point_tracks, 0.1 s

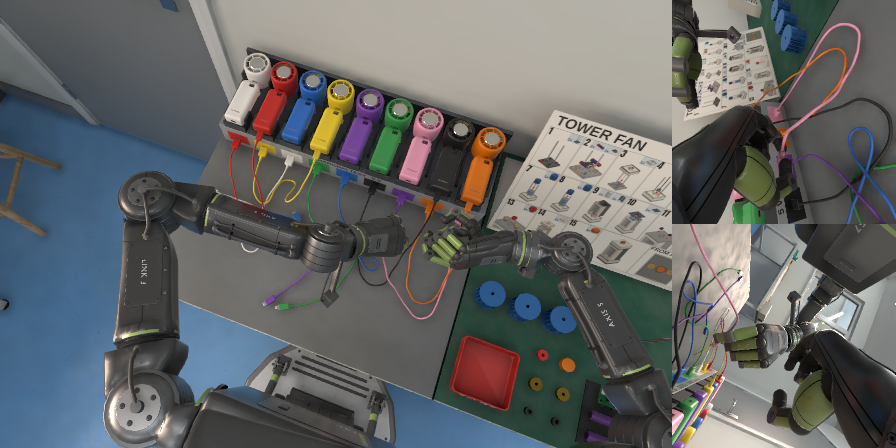R 174 -2 786, -67 -64 37, -74 64 -22, 15, tips 17 26 107, 18 68 108, 6 43 74, -10 40 66, -22 39 60. L 99 16 905, 9 -27 96, -99 -14 6, 2, tips 18 -34 106, 19 -58 108, 6 -45 62, -10 -42 56, -22 -42 51. Base. Camera 951, 1 -32 -95
0: (484.7, 267.1, 0.741)
1: (438.4, 215.5, 0.790)
2: (425.0, 227.8, 0.782)
3: (0.017, 0.026, 0.107)
4: (0.018, 0.068, 0.108)
5: (0.006, 0.043, 0.074)
6: (-0.010, 0.040, 0.066)
7: (-0.022, 0.039, 0.060)
10: (383.3, 250.2, 0.790)
11: (377.3, 230.1, 0.905)
12: (388.0, 231.7, 0.904)
13: (0.018, -0.034, 0.106)
14: (0.019, -0.058, 0.108)
15: (0.006, -0.045, 0.062)
16: (-0.010, -0.042, 0.056)
17: (-0.022, -0.042, 0.051)
base: (0.000, 0.000, 0.000)

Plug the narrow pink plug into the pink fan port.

0: (487.8, 244.3, 0.757)
1: (440.1, 194.4, 0.794)
2: (427.6, 207.3, 0.786)
3: (0.017, 0.025, 0.107)
4: (0.017, 0.067, 0.108)
7: (-0.021, 0.039, 0.060)
10: (385.2, 240.7, 0.802)
11: (384.2, 216.7, 0.913)
12: (393.6, 218.9, 0.911)
13: (0.019, -0.045, 0.100)
14: (0.021, -0.047, 0.102)
16: (-0.010, -0.042, 0.057)
17: (-0.021, -0.041, 0.052)
